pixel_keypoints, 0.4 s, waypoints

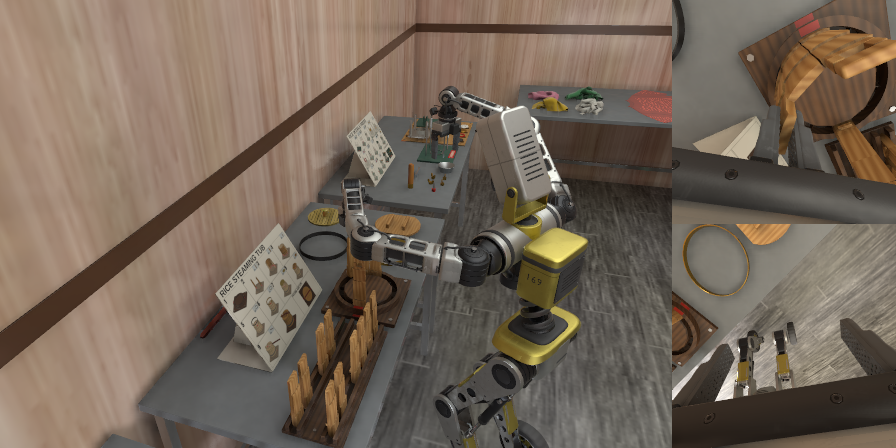R 410 -274 1886, 4 87 50, 76 -35 54, 110. L 59 60 1771, 4 87 49, 52 40 -75, 10. Base. Camera 1117, -4 -87 -50

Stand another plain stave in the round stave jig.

R609344500 L515483503517530505514526500
